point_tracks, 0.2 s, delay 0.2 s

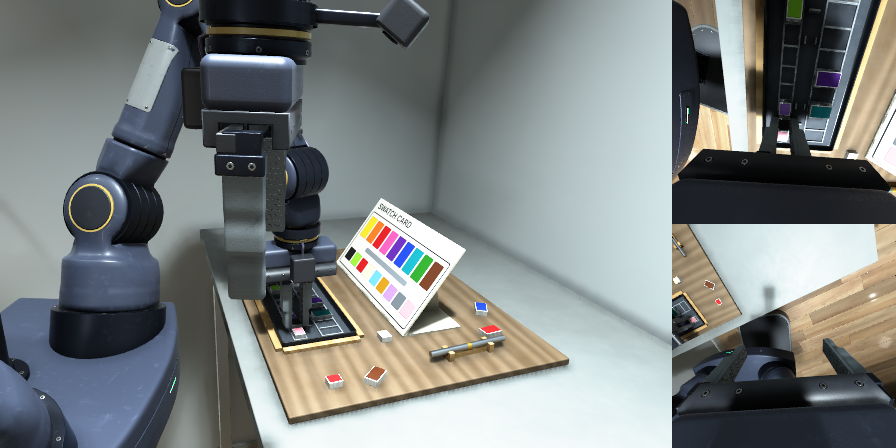R -51 12 338, -4 95 31, 1 31 -95, 110. L -61 142 745, -3 95 31, 94 -8 33, 15. Base. Camera 406, 4 -95 -31
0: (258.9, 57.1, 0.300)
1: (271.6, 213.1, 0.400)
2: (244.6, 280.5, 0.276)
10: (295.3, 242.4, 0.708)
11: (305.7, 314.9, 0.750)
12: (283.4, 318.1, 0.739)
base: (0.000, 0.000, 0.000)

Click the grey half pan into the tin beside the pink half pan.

0: (257.7, 56.7, 0.300)
1: (270.8, 213.0, 0.399)
2: (243.5, 280.2, 0.276)
10: (294.3, 251.6, 0.712)
11: (300.1, 323.8, 0.752)
12: (287.5, 325.7, 0.745)
